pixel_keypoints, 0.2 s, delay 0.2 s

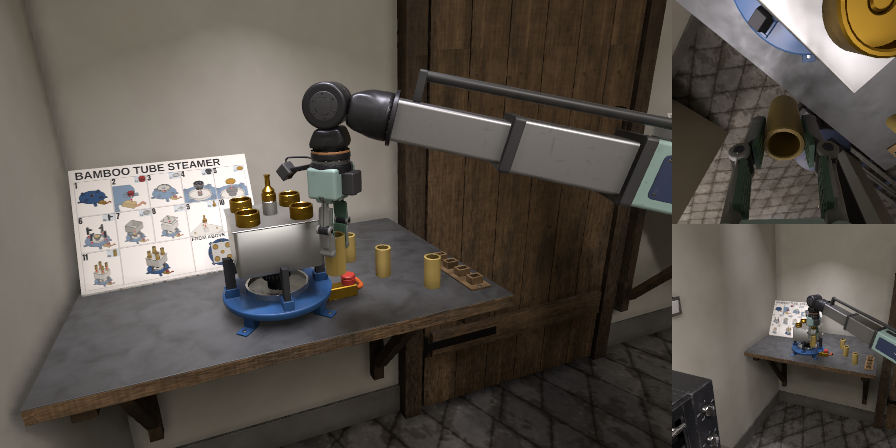R -2 33 726, 4 95 31, 48 -29 83, 35. Base. Camera 430, -5 -95 -31

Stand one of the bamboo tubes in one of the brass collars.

R470328476467443482481435472 B500500500
